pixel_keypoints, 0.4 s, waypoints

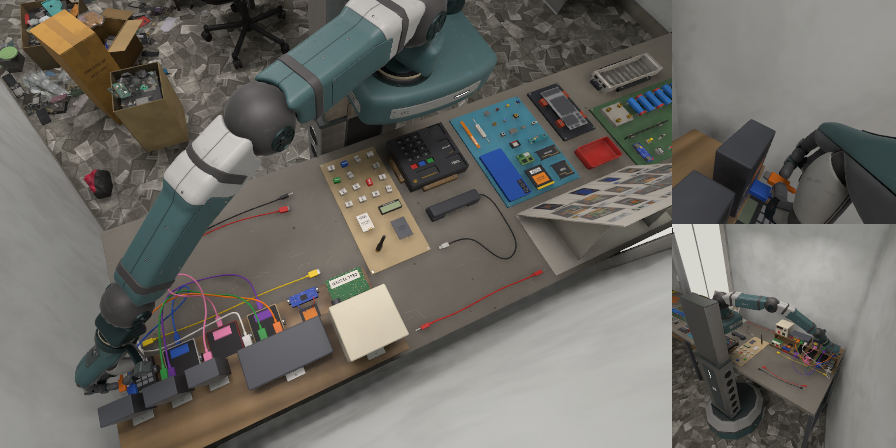R -412 310 668, 8 67 74, -93 32 -19, 1, tips 18 34 107, 19 57 108, 6 45 63. Base. Camera 1690, 3 -38 -93

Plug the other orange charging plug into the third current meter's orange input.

R251701501293734500284739501t500510494i502489492m500500500 B500500501
